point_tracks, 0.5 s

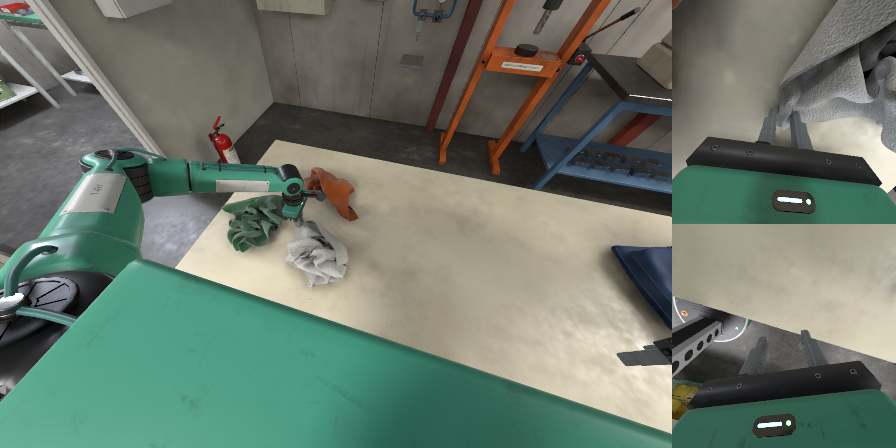R 558 238 407, 0 57 82, 98 -16 11, 50. L -137 -10 837, 0 59 81, -24 79 -57, 20. Base. Head 17 54. Camera 1491, 0 -58 -81
0: (740.0, 345.9, 0.309)
1: (626.1, 358.4, 0.403)
2: (657.8, 349.8, 0.411)
10: (293.3, 198.7, 0.739)
11: (296.4, 224.6, 0.825)
12: (300.0, 216.3, 0.848)
base: (0.000, 0.000, 0.000)
head: (0.302, 0.951)

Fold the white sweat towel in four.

0: (739.9, 345.8, 0.308)
1: (626.0, 358.4, 0.403)
2: (657.8, 349.8, 0.410)
10: (292.9, 199.4, 0.740)
11: (296.5, 224.5, 0.828)
12: (299.6, 217.1, 0.848)
